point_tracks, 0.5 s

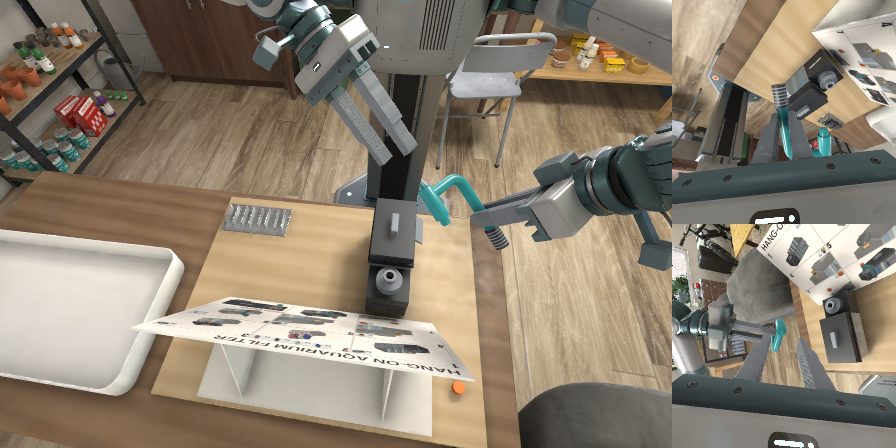R 83 -108 496, 61 75 24, -48 10 87, 46. L 232 -14 530, -31 15 94, -77 54 -34, 16. Base. Camera 696, -5 -57 -82
0: (342.0, 77.6, 0.467)
1: (407.4, 141.5, 0.468)
2: (379.1, 154.8, 0.525)
10: (555.8, 196.4, 0.417)
11: (477.8, 220.1, 0.524)
12: (492.2, 208.0, 0.536)
base: (0.000, 0.000, 0.000)

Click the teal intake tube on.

0: (344.0, 75.3, 0.465)
1: (410.4, 138.8, 0.463)
2: (382.3, 153.0, 0.521)
10: (543.9, 172.1, 0.438)
11: (465.4, 194.4, 0.540)
12: (471.4, 186.7, 0.548)
